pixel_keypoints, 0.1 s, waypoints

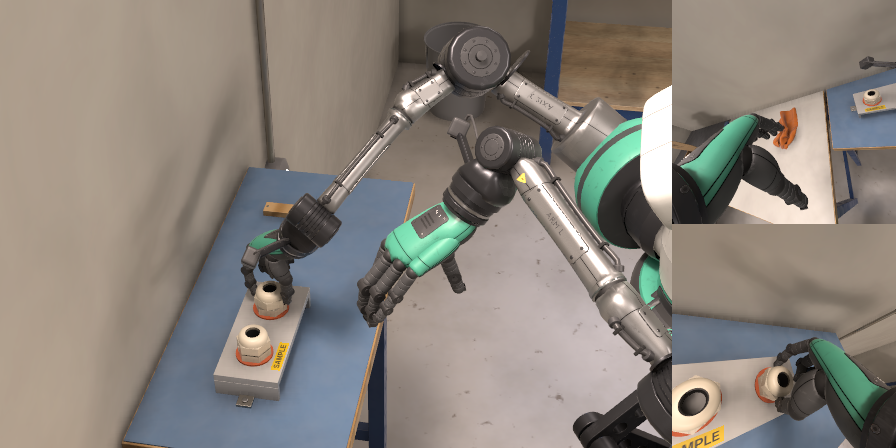R -103 107 1783, 3 79 61, -63 -46 62, 22, tips 5 20 123, 31 70 125, 6 44 69, -10 40 61, -21 39 55. L 93 86 1355, 3 79 61, 96 -20 21, 96, tips 15 12 123, 21 -106 124, 4 -106 125, -13 -107 122, -28 -104 102. Camera 1243, -3 -79 -61

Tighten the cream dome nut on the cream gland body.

R428510498437606500431592496t518535489i489469487m500500498r500500498l500500499 L576486500619589500529619500
